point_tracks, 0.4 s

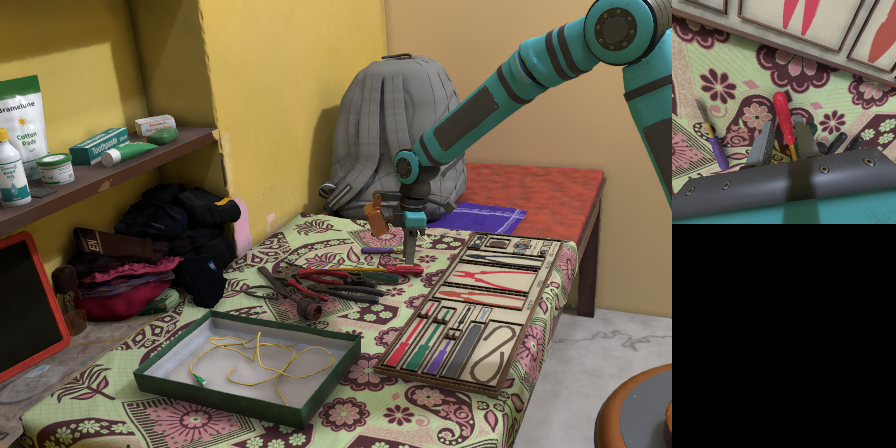R 171 76 1631, -5 93 36, 5 36 -93, 28. Base. Camera 725, -8 -93 -36
0: (411.8, 207.3, 1.589)
1: (405.9, 251.0, 1.654)
2: (409.0, 259.2, 1.609)
base: (0.000, 0.000, 0.000)

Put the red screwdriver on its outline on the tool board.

0: (411.2, 218.2, 1.597)
1: (405.0, 261.1, 1.663)
2: (408.1, 269.7, 1.618)
